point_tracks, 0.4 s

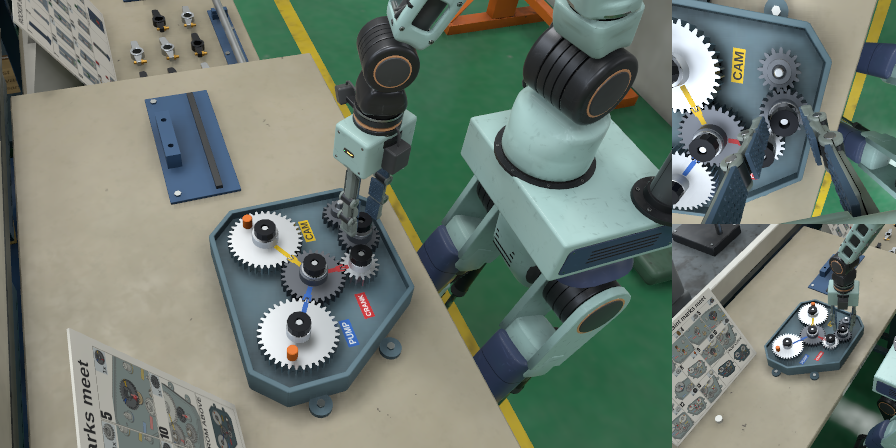R 39 -16 980, -8 65 76, 72 -49 50, 40. Base. Camera 828, 7 -65 -75
0: (370.6, 153.8, 0.889)
1: (346.9, 222.5, 0.965)
2: (375.1, 202.9, 0.995)
base: (0.000, 0.000, 0.000)

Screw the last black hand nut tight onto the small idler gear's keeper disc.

0: (370.3, 154.2, 0.889)
1: (352.3, 219.0, 0.971)
2: (370.2, 206.4, 0.990)
